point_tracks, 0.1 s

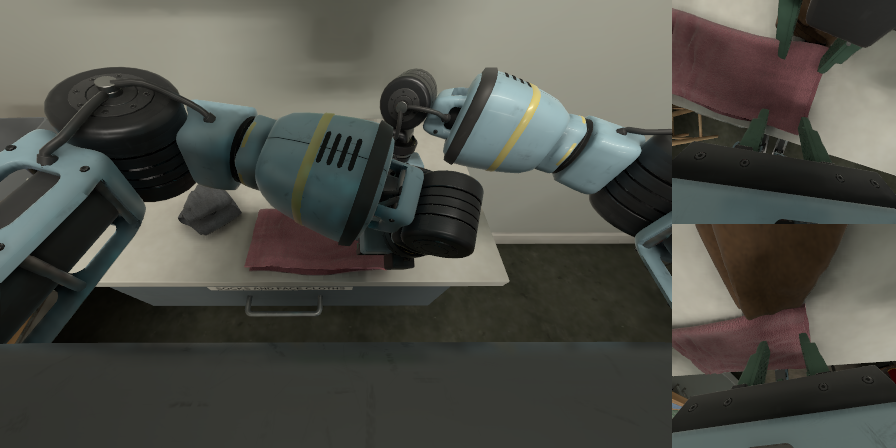R 72 -31 507, -16 71 69, 99 11 11, 42. L 71 43 458, -18 25 95, 98 3 17, 42. Base. Head 0 58. Camera 1251, 0 -53 -85
0: (389.4, 153.5, 0.424)
1: (356.0, 205.7, 0.503)
2: (386.2, 209.3, 0.510)
10: (403.1, 233.0, 0.344)
11: (390.8, 247.1, 0.464)
12: (357.6, 246.7, 0.453)
base: (0.000, 0.000, 0.000)
head: (-0.002, 1.013)

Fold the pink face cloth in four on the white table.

0: (388.9, 153.5, 0.424)
1: (355.6, 205.7, 0.503)
2: (385.8, 209.3, 0.510)
10: (402.5, 233.0, 0.344)
11: (390.3, 247.1, 0.464)
12: (357.2, 246.7, 0.453)
base: (0.001, -0.019, 0.000)
